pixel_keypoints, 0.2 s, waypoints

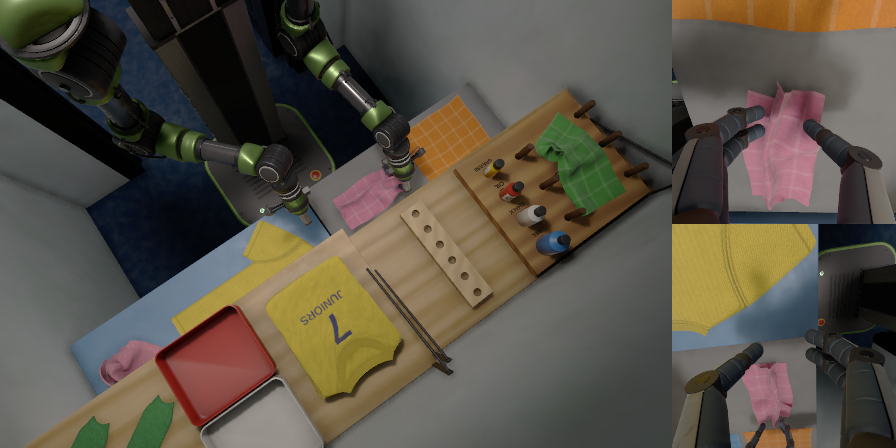R -108 -44 1298, 0 18 98, -54 -82 16, 46, tips 0 -32 146, 12 31 147, -12 31 147. L 184 -142 1402, 1 18 98, 51 85 -16, 42, tips 0 30 145, 12 -29 147, -12 -28 147. Base. Camera 1376, 0 -19 -98

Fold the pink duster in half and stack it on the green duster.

R458461500469492499454460500t500500500i500500500m500500500 L562416515563447513551420514t500500500i500500500m500499500 B500500500
